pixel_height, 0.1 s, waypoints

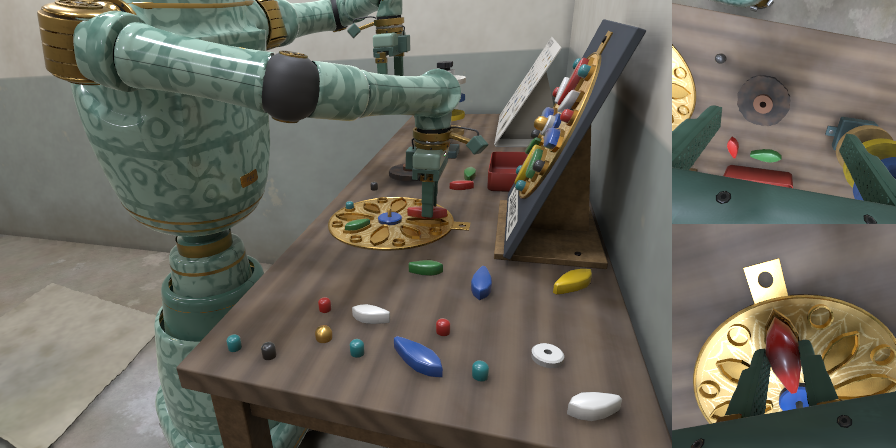R 152 349 832, -3 100 2, -35 1 -94, 28. L 122 167 1165, 1 100 0, 40 0 92, 110. Base. Camera 388, -3 41 91, 100 8 0

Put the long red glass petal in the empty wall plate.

R428210030500500500494 L391085221500500501500
